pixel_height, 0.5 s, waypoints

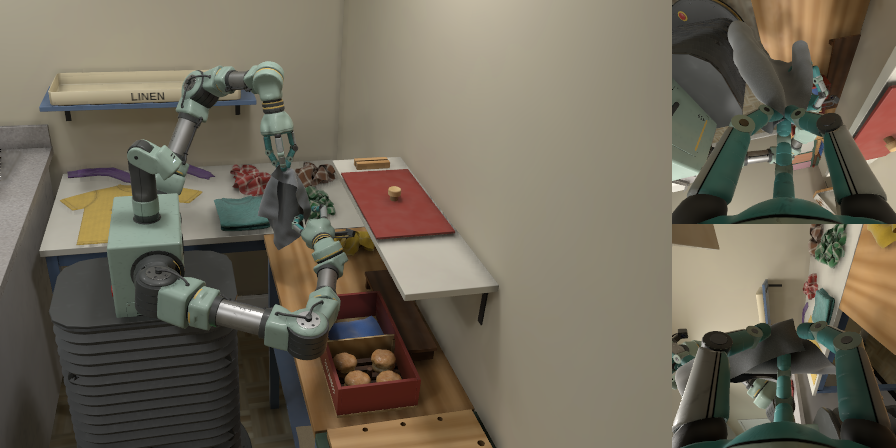R -36 912 1678, -25 4 97, -47 87 -16, 35, tips 0 -25 147, 22 13 146, -22 13 146. L -115 757 1690, 19 96 -21, 82 -4 57, 1, tips 0 9 147, 7 -5 148, -8 -4 148. Base. Camera 1156, 2 49 87, 100 -4 0

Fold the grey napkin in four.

R309216244500473500501t500500500i500500500m500500500 L283164400500500500526t500477486i470518475m528516477 B500501500
